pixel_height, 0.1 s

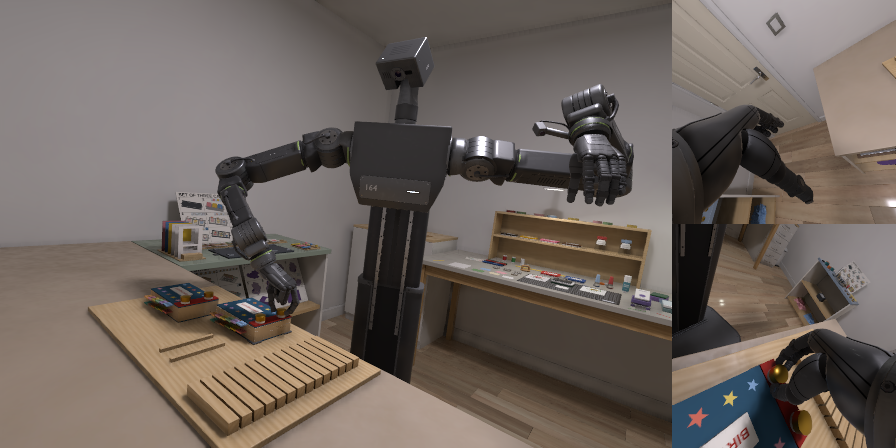R -105 326 842, -2 100 0, 98 2 -21, 23, tips 10 22 104, 20 58 105, 6 58 105, -8 36 47, -18 35 43. L 429 -19 610, 0 100 0, 29 0 96, 81, tips 13 10 103, 18 -89 104, 3 -90 105, -11 -90 102, -24 -88 86. Base. Camera 400, 1 12 99, 99 -10 0

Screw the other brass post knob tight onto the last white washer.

R280307077500431499495t503504500i499498500m500498500r500498508l500498507 L580197419 B500500500
